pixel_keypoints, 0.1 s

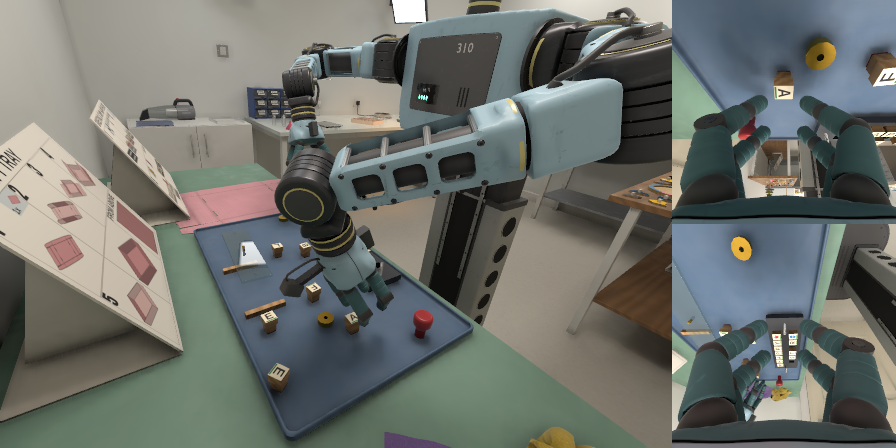R -60 -120 762, 13 98 15, 85 -19 49, 30, tips 19 -23 131, 19 23 131, -19 23 131, -19 -23 131. L 41 120 473, 32 73 60, -51 -40 76, 31, tips 19 23 131, 19 -24 132, -19 -23 131, -19 23 131. Base. Camera 374, 6 -90 -44

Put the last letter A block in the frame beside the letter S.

R468354500467429502483426498i500500500m500500500r500500500 L502548513515608515535640509t500500500i500500500m500500500r500500500 B500500500
